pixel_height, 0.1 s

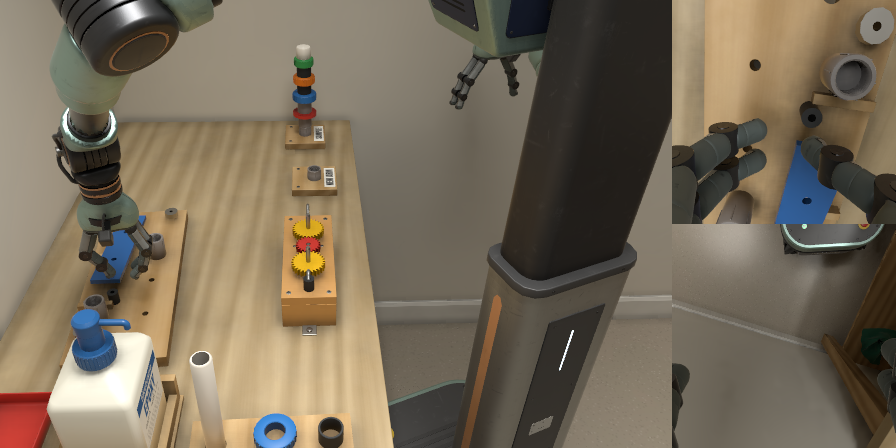R 335 563 1254, 0 100 0, -92 0 -40, 126, tips 0 -75 146, 12 74 147, -12 74 147. L -348 666 781, 0 100 1, -98 0 -21, 23, tips 0 20 145, 12 -20 147, -12 -19 146. Base. Camera 751, 1 59 81, 100 -1 0

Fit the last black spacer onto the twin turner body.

R485094188500500500500i500500500m500500500 L111270085499520501501t500500500i500500500m500500500 B500500500
